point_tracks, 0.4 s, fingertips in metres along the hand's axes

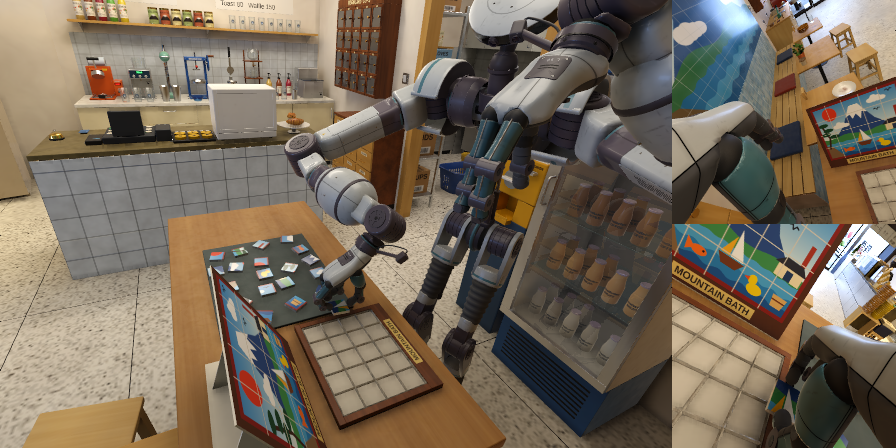R 7 217 912, -6 88 46, -94 10 -32, 22, tips 25 28 134, 25 87 135, 9 55 79. L 211 -46 452, -4 88 46, 75 -28 60, 119, tips 22 14 152, 30 -130 154, 6 -130 154. Base. Camera 666, 5 -88 -47
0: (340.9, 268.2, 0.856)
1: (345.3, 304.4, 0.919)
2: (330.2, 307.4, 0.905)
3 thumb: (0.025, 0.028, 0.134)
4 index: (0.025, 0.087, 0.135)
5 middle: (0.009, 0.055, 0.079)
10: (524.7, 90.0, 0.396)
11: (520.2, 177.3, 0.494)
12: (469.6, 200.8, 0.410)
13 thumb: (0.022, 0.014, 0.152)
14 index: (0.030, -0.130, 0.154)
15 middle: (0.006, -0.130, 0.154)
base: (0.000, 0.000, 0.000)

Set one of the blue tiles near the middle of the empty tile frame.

0: (367.6, 295.1, 0.782)
1: (367.7, 333.0, 0.842)
2: (357.7, 335.9, 0.832)
3 thumb: (0.025, 0.041, 0.129)
4 index: (0.027, 0.074, 0.130)
10: (525.3, 90.4, 0.397)
11: (520.5, 177.6, 0.494)
12: (470.1, 201.1, 0.411)
